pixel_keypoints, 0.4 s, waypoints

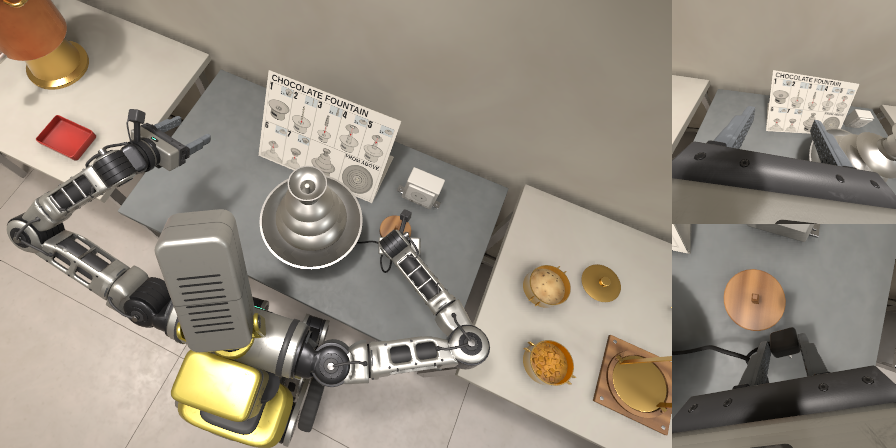R 201 70 1251, 26 9 96, 96 1 -27, 40. L -339 -218 982, 48 -52 71, 84 51 -19, 78. Base. Camera 1263, 1 -36 -93

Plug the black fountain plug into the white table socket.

R562547513563526506579523502 L315390500
